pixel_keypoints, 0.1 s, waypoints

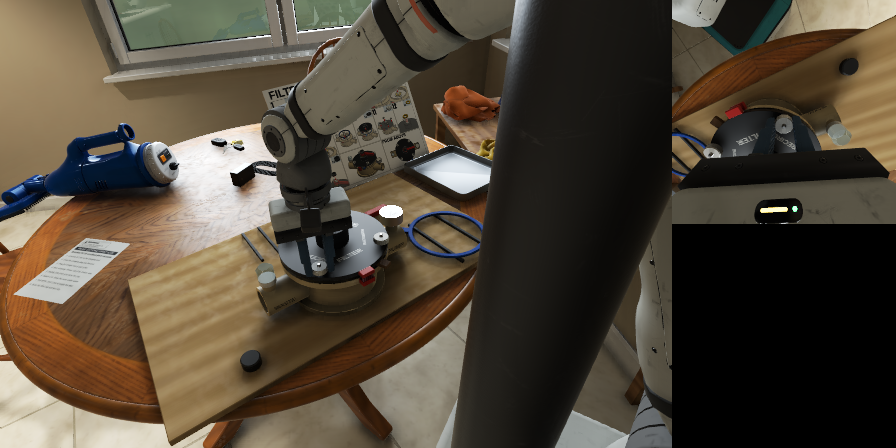R -27 65 615, 10 81 57, -97 21 -13, 24. Base. Camera 529, -10 -81 -57

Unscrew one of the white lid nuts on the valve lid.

R472464500497549514466571485 B500500500
